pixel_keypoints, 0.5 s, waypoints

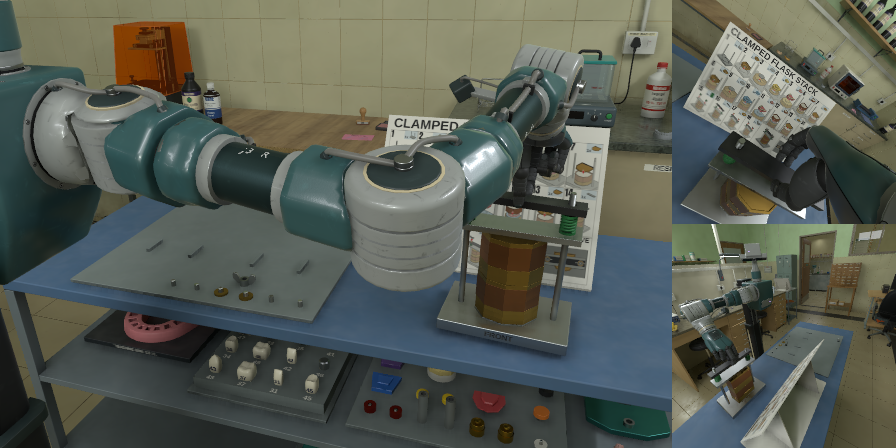R 278 -46 850, 1 89 46, 41 -42 81, 24, tips 15 28 124, 24 67 125, 7 67 125, -10 42 56, -22 41 51. Base. Camera 1397, -2 -91 -41

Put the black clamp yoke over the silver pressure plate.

R694343502680464509683453496t501507498i499496499m500497499r500501500l501500501 B500500500
